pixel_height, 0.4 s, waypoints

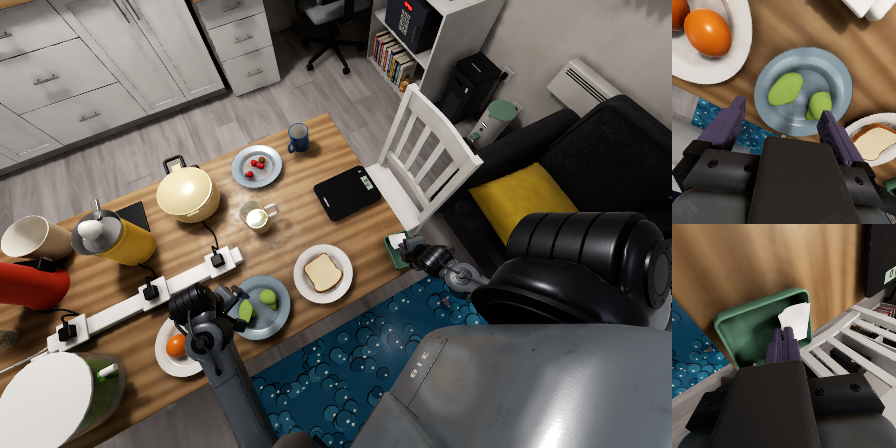R 228 847 248, -15 88 45, -30 -48 83, 2. L -295 770 41, 0 100 0, 63 0 78, 94. Base. Camera 899, 0 93 36, 100 0 0

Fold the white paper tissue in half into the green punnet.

R404253030503500502499 L230309129 B500500500
